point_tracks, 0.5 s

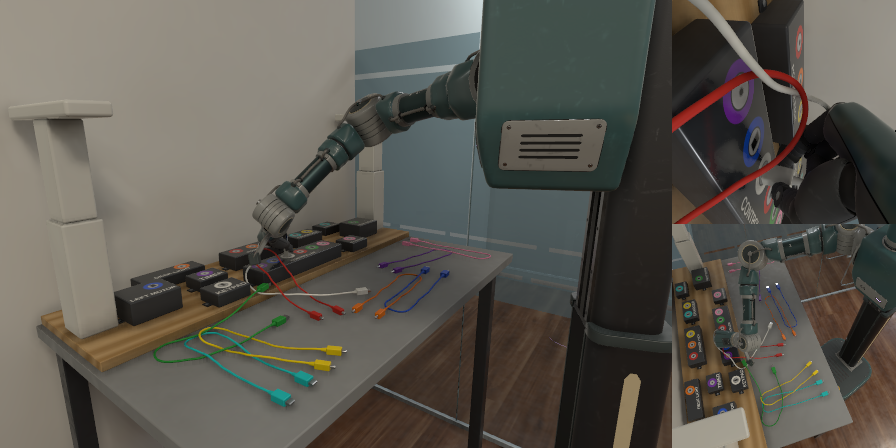R -131 70 1098, 48 48 74, -78 -15 60, 0, tips 11 40 122, 15 65 125, 6 45 63, -10 42 56, -22 42 51. Base. Camera 402, -1 -97 -23
0: (258.9, 228.3, 1.010)
1: (289.0, 249.8, 1.092)
2: (283.7, 248.4, 1.104)
3: (0.011, 0.040, 0.122)
4: (0.015, 0.065, 0.125)
5: (0.006, 0.045, 0.063)
6: (-0.010, 0.042, 0.056)
7: (-0.022, 0.042, 0.051)
base: (0.000, 0.000, 0.000)

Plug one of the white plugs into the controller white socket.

0: (255.8, 222.7, 1.001)
1: (288.6, 245.3, 1.078)
2: (279.6, 243.2, 1.099)
3: (0.016, 0.025, 0.125)
4: (0.015, 0.066, 0.126)
5: (0.006, 0.045, 0.070)
6: (-0.010, 0.041, 0.063)
7: (-0.022, 0.039, 0.057)
